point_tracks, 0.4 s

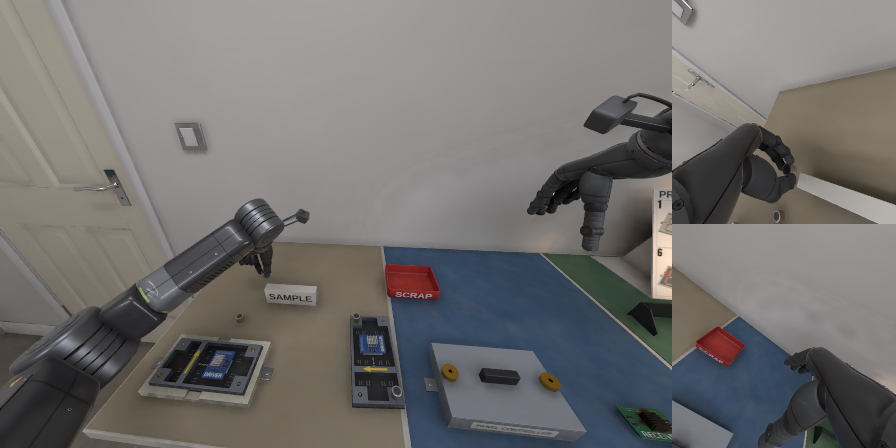R 371 -1 380, 1 88 48, 10 -48 87, 96, tips 15 -12 123, 21 106 124, 4 106 125, -13 107 122, -28 104 102. L -191 123 610, 2 87 49, 60 38 -70, 10, tips 16 -32 124, 24 -57 125, 6 -57 125, -10 -41 57, -22 -41 52. Base. Camera 498, -2 -88 -48
0: (597.7, 147.6, 0.322)
1: (589.4, 241.7, 0.329)
2: (535.5, 207.8, 0.430)
3: (0.015, -0.012, 0.123)
4: (0.021, 0.106, 0.124)
5: (0.004, 0.106, 0.125)
6: (-0.013, 0.107, 0.122)
7: (-0.028, 0.104, 0.102)
10: (254.8, 230.7, 0.552)
11: (265.6, 272.3, 0.600)
12: (261.3, 266.4, 0.621)
13: (0.016, -0.032, 0.124)
14: (0.024, -0.057, 0.125)
15: (0.006, -0.057, 0.125)
16: (-0.010, -0.041, 0.057)
17: (-0.022, -0.041, 0.052)
base: (0.000, 0.000, 0.000)

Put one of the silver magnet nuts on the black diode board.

0: (597.7, 147.6, 0.322)
1: (589.3, 241.7, 0.329)
2: (535.4, 207.7, 0.431)
10: (248.2, 248.9, 0.494)
11: (261.3, 291.3, 0.547)
12: (255.3, 288.4, 0.556)
13: (0.016, -0.045, 0.120)
14: (0.023, -0.052, 0.124)
15: (0.006, -0.050, 0.123)
16: (-0.010, -0.042, 0.056)
17: (-0.021, -0.041, 0.052)
